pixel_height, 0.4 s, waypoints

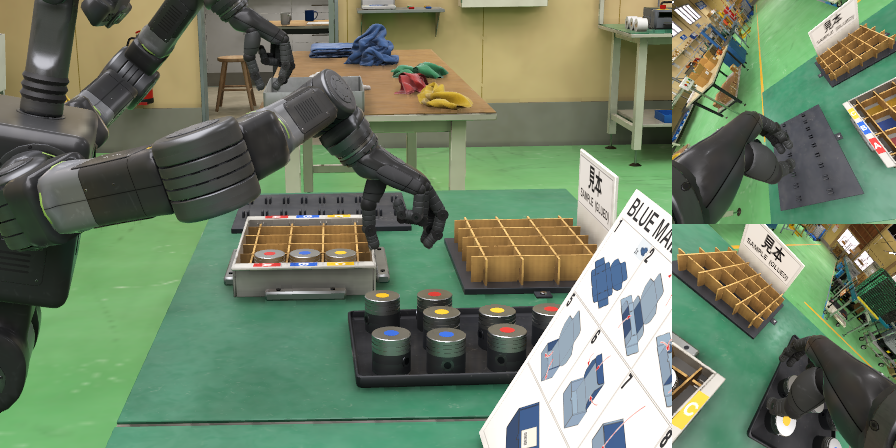R 84 385 1369, 2 100 1, 99 -2 11, 59, tips 15 10 124, 24 83 125, 6 84 126, -10 41 66, -21 39 59. L -126 229 1874, 0 100 0, -99 0 -17, 13, tips 15 -32 124, 23 -61 125, 6 -61 125, -10 -40 65, -21 -39 60. Base. Camera 486, 0 26 97, 100 2 0

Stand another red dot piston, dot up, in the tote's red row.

R427257090499531500501t500500500i500500500m500500500r500499500l500500500 L268082257t500499500i500500500m500500500r500500501l500500499 B500500500
